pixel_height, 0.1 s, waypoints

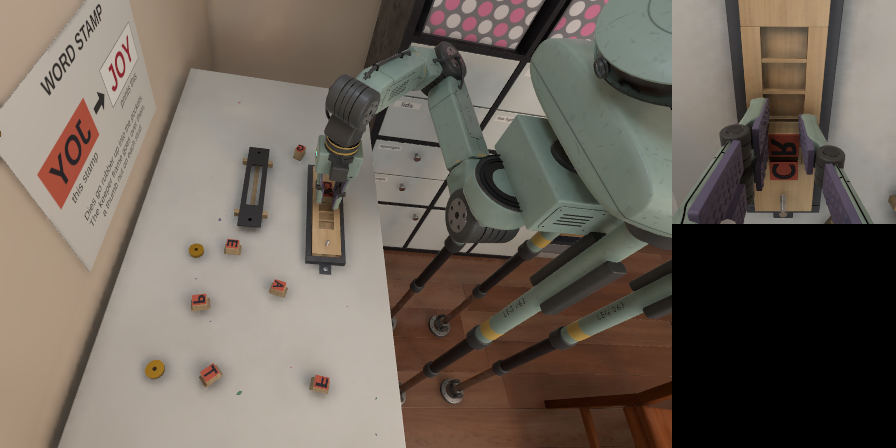R 96 612 513, 0 100 0, -100 0 -3, 23. Base. Camera 658, 15 80 58, 98 -18 0

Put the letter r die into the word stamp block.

R327195046501501499511 B501499500
